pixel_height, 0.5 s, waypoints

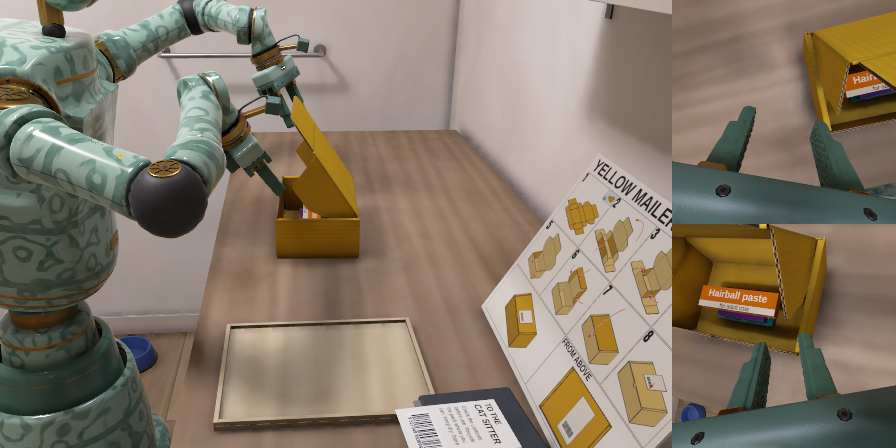R -108 390 1076, 48 80 35, 42 14 -90, 27. L -85 342 1371, 42 91 -2, -38 16 -91, 51. Base. Camera 542, 0 40 92, 100 -1 0

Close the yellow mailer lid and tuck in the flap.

R275191137520445495485 L317095246518554524510 B500500501
